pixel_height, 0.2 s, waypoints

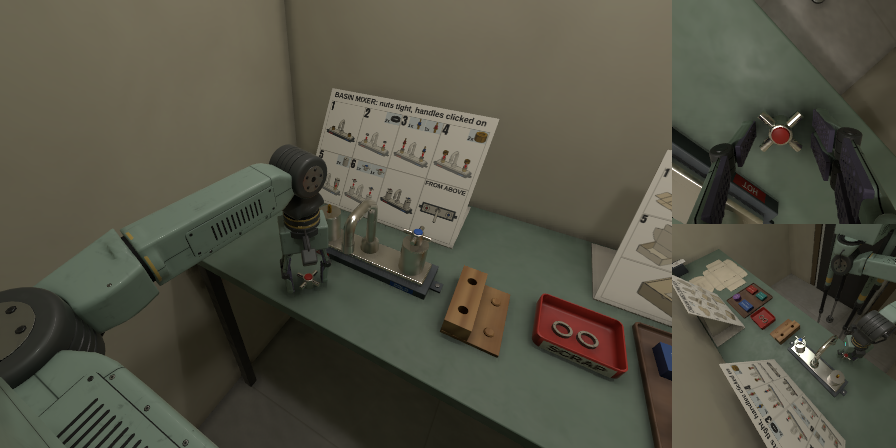R -60 495 429, 0 100 0, -98 0 -22, 58. Base. Head 31 40. Camera 523, 0 64 77, 100 0 0

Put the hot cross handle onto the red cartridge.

R306276026500500500500 B500500500
